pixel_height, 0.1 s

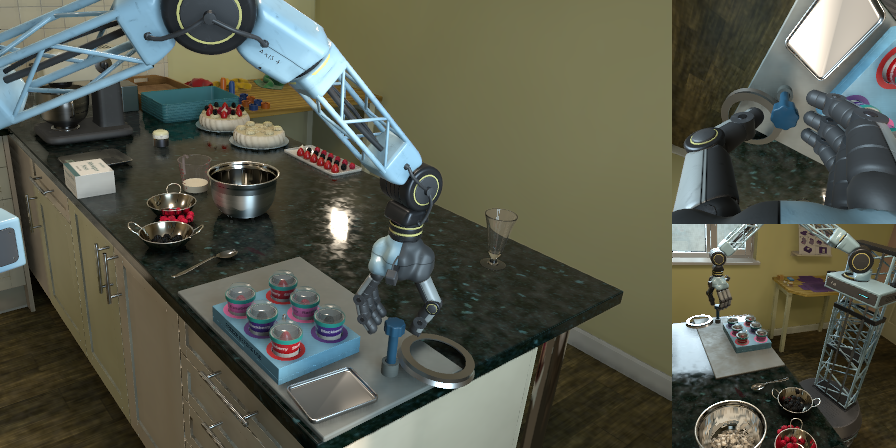R 149 647 1025, 0 100 0, -93 0 36, 54, tips 0 -40 176, 30 37 178, 0 38 178, -30 38 178. Camera 782, 2 41 91, 100 -5 0

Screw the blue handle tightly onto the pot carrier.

R394321130500500500501t500500500i500501500m500501500r500499500
